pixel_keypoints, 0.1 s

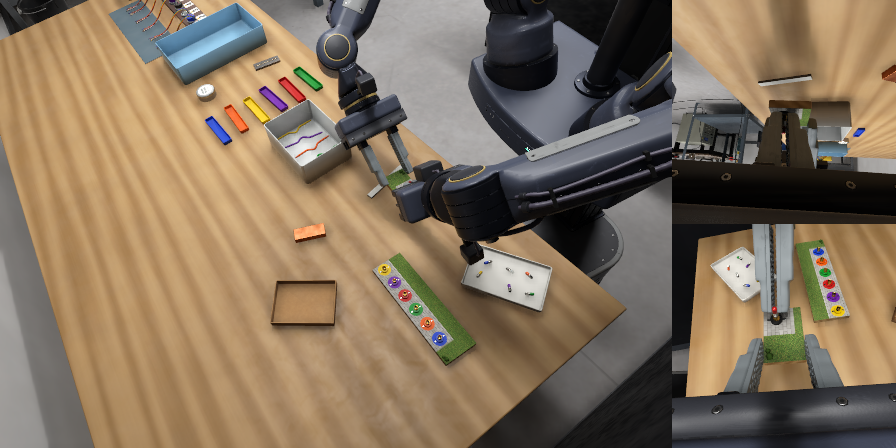R 102 -88 741, 45 89 10, -88 46 -15, 39. L 128 -60 706, -16 -16 97, -93 37 -9, 4. Camera 691, -13 -54 -83

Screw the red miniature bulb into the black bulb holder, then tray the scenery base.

R527329500569413498545432500 L604455501565452500586439502
